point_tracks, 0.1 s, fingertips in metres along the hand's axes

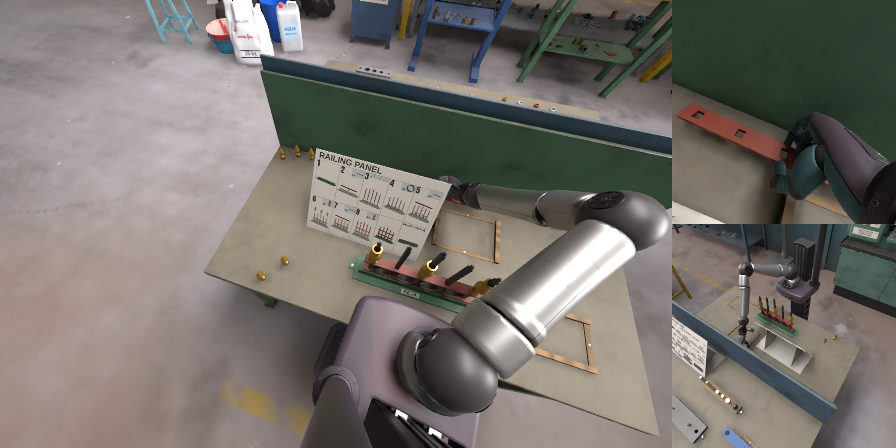R 390 -119 962, -30 32 90, 35 -84 42, 12, tips 18 26 108, 17 66 109, 5 40 64, -10 43 56, -22 42 51. Base. Head 25 62. Camera 834, 0 -47 -88
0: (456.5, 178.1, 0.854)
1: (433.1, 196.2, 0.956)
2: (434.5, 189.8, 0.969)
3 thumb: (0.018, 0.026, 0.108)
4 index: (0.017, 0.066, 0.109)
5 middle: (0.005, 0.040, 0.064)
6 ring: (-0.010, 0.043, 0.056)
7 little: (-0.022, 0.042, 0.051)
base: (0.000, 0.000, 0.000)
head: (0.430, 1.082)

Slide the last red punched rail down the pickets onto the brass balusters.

0: (457.5, 176.8, 0.848)
1: (434.1, 193.9, 0.952)
2: (435.0, 189.9, 0.960)
3 thumb: (0.020, 0.050, 0.094)
4 index: (0.022, 0.043, 0.093)
6 ring: (-0.010, 0.044, 0.055)
7 little: (-0.021, 0.042, 0.051)
